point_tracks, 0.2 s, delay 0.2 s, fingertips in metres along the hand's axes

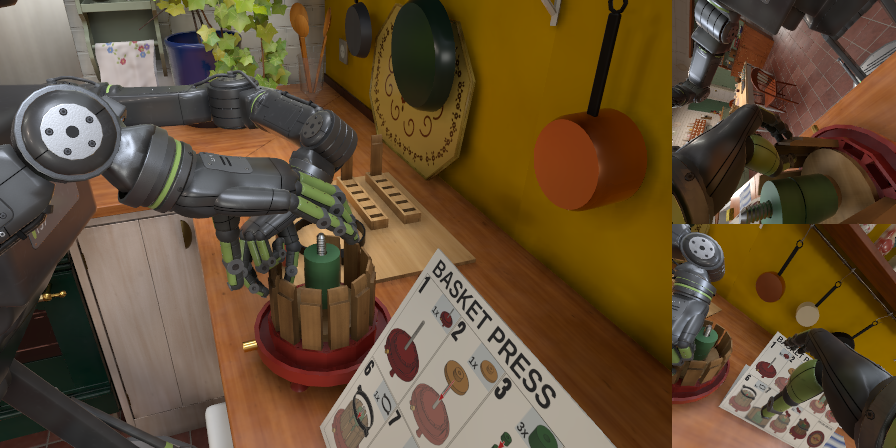R -48 26 504, 31 75 59, 87 -47 13, 96, tips 15 -12 123, 21 106 124, 4 106 125, -13 107 122, -28 104 102. L -89 86 725, 12 98 14, 92 -16 35, 22, tips 15 -28 125, 24 -65 126, 7 -65 125, -10 -41 59, -22 -40 54. Base. Camera 1502, -1 -86 -51
0: (235.5, 149.4, 0.433)
1: (234.4, 277.4, 0.496)
2: (337.6, 222.4, 0.511)
3 thumb: (0.015, -0.012, 0.123)
4 index: (0.021, 0.106, 0.124)
5 middle: (0.004, 0.106, 0.125)
6 ring: (-0.013, 0.107, 0.122)
7 little: (-0.028, 0.104, 0.102)
10: (261.4, 200.3, 0.708)
11: (287.3, 280.0, 0.732)
12: (259.1, 286.0, 0.717)
13 thumb: (0.015, -0.028, 0.125)
14 index: (0.024, -0.065, 0.126)
15 middle: (0.007, -0.065, 0.125)
16 ring: (-0.010, -0.041, 0.059)
17 little: (-0.022, -0.040, 0.054)
base: (0.000, 0.000, 0.000)

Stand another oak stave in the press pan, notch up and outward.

10: (261.3, 197.9, 0.706)
11: (286.9, 278.0, 0.729)
12: (259.4, 283.8, 0.715)
13 thumb: (0.015, -0.029, 0.125)
14 index: (0.024, -0.066, 0.126)
15 middle: (0.006, -0.065, 0.125)
16 ring: (-0.010, -0.040, 0.065)
17 little: (-0.022, -0.040, 0.058)
